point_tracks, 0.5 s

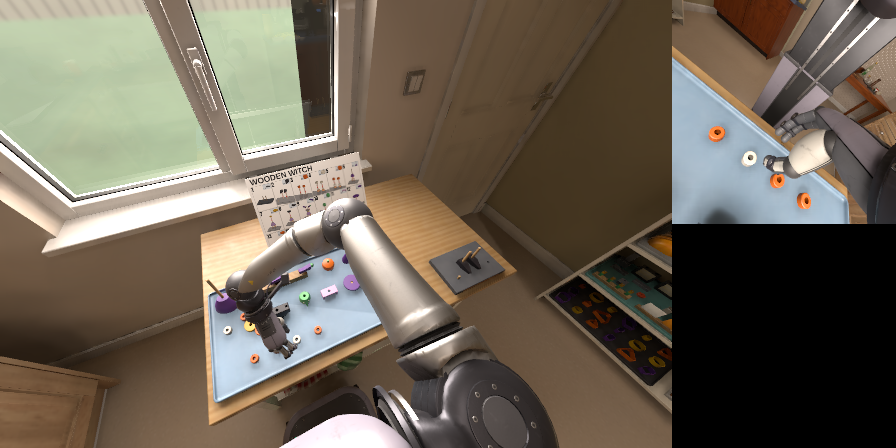R -123 300 588, 22 57 79, 40 68 -61, 30, tips 12 18 104, 20 61 106, 5 61 105, -9 33 55. Base. Head -23 49. Camera 720, 0 -66 -75
0: (267.4, 328.1, 0.493)
1: (285.6, 328.0, 0.603)
2: (291.0, 347.1, 0.572)
3: (0.012, 0.018, 0.104)
4: (0.020, 0.061, 0.106)
5: (0.005, 0.061, 0.105)
6: (-0.009, 0.033, 0.055)
base: (0.000, 0.000, 0.000)
head: (-0.408, 0.849)

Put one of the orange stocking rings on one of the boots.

0: (222.5, 345.4, 0.491)
1: (250.4, 344.5, 0.598)
2: (248.7, 366.4, 0.565)
3: (0.012, 0.019, 0.104)
6: (-0.009, 0.033, 0.056)
head: (-0.409, 0.849)
